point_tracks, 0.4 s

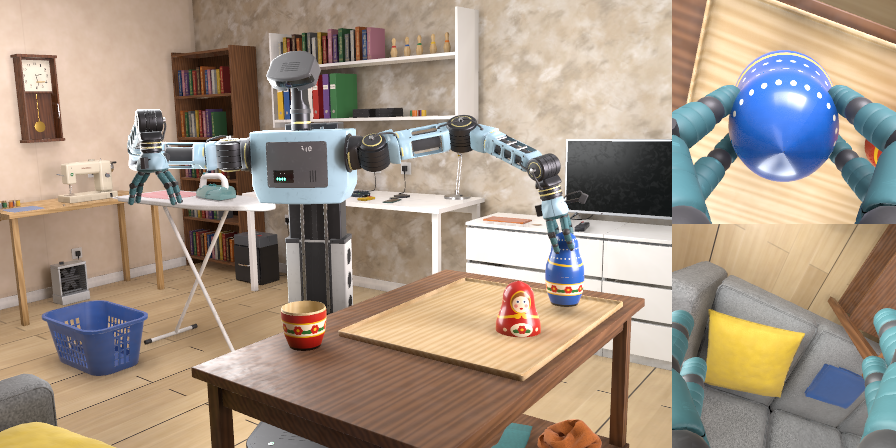R -514 -69 1896, 3 98 17, 97 1 -24, 112, tips 19 -66 131, 19 66 131, -19 66 131, -19 -66 131. L 628 57 1835, 28 96 6, -38 17 -91, 53, tips 19 35 130, 19 -34 131, -19 -36 131, -19 35 131. Base. Camera 1339, -3 -99 -17
0: (150.9, 156.3, 1.876)
1: (133.4, 198.5, 1.912)
2: (175.4, 198.6, 1.881)
3: (0.019, -0.066, 0.131)
4: (0.019, 0.066, 0.131)
5: (-0.019, 0.066, 0.131)
6: (-0.019, -0.066, 0.131)
10: (552.1, 201.7, 1.828)
11: (562.4, 246.2, 1.801)
12: (564.3, 241.0, 1.868)
13: (0.019, 0.035, 0.130)
14: (0.019, -0.034, 0.131)
15: (-0.019, -0.036, 0.131)
16: (-0.019, 0.035, 0.131)
base: (0.000, 0.000, 0.000)

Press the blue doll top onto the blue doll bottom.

0: (150.4, 156.5, 1.876)
1: (133.0, 198.8, 1.913)
2: (175.0, 198.7, 1.881)
10: (516.2, 192.2, 1.802)
11: (524.5, 237.0, 1.781)
12: (530.2, 233.1, 1.830)
13: (0.018, 0.018, 0.127)
14: (0.019, -0.007, 0.124)
15: (-0.019, -0.009, 0.124)
16: (-0.019, 0.010, 0.125)
